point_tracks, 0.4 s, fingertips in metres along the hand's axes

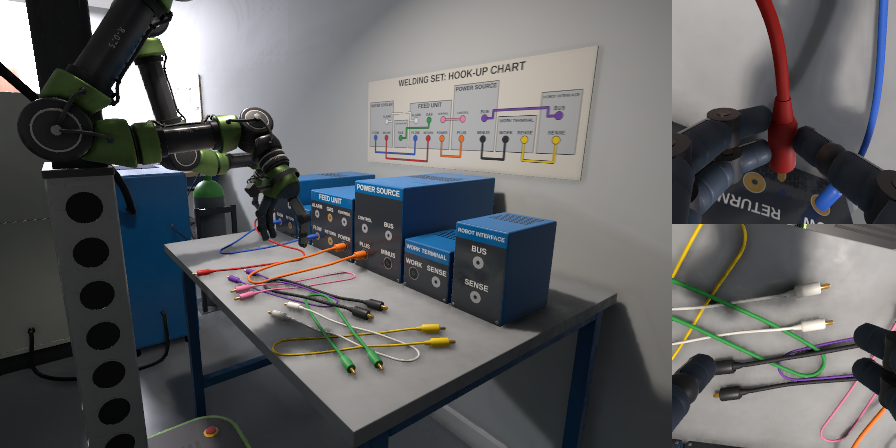R -111 26 868, 4 96 27, -79 -14 60, 84, tips 0 -51 146, 12 50 147, -12 50 147. L -279 -43 1569, 9 94 33, -83 -12 54, 11, tips 0 13 144, 12 -15 146, -12 -14 146. Base. Camera 1230, 0 -97 -22
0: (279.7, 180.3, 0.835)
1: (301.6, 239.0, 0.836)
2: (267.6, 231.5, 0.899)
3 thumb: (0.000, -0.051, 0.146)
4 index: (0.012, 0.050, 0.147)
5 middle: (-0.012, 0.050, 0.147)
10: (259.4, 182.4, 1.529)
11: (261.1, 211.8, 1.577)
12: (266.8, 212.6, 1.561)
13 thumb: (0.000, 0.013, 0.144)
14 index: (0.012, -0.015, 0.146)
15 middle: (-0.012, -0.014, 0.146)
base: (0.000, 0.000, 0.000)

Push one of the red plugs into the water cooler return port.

0: (279.7, 180.4, 0.835)
1: (301.7, 239.0, 0.836)
2: (267.5, 231.5, 0.899)
4 index: (0.012, 0.051, 0.147)
5 middle: (-0.012, 0.051, 0.147)
10: (269.9, 193.7, 1.592)
11: (273.9, 221.7, 1.636)
12: (276.1, 222.6, 1.620)
13 thumb: (0.000, -0.010, 0.132)
14 index: (0.012, 0.005, 0.137)
15 middle: (-0.012, 0.007, 0.136)
